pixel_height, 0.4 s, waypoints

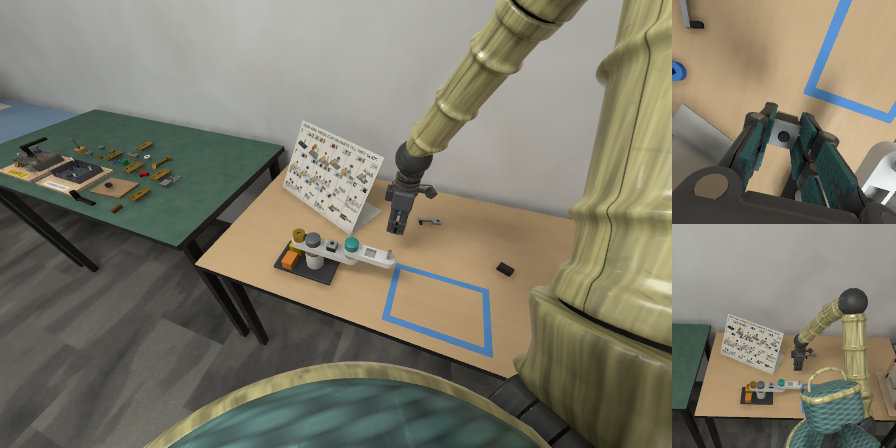R 187 549 547, 0 100 1, -32 1 -95, 27. Base. Head -16 45. Camera 696, 0 71 71, 100 0 0

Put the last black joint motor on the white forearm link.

R378229211499503500490 B500500500 E501500
